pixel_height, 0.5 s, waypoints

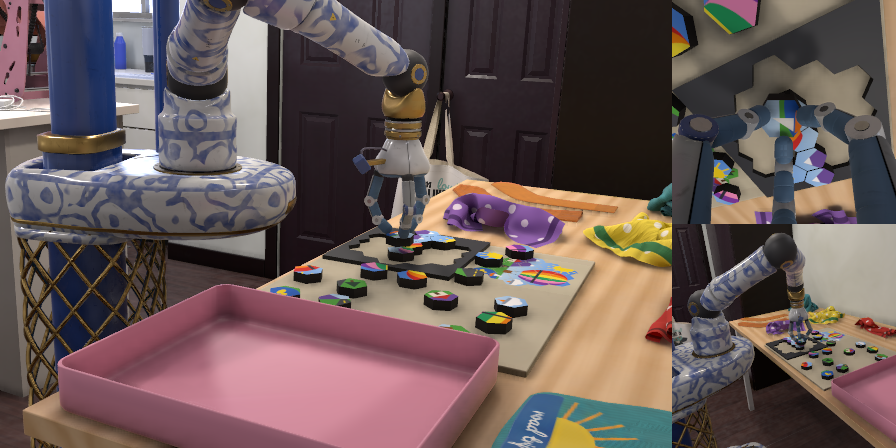R 117 317 1250, 2 100 0, -17 1 98, 27, tips 0 -22 145, 19 10 145, -18 10 145. Base. Camera 382, 1 24 97, 100 -3 0

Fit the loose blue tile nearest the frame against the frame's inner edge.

R375228058500452502485t500521489i474485483m525486482 B500500500
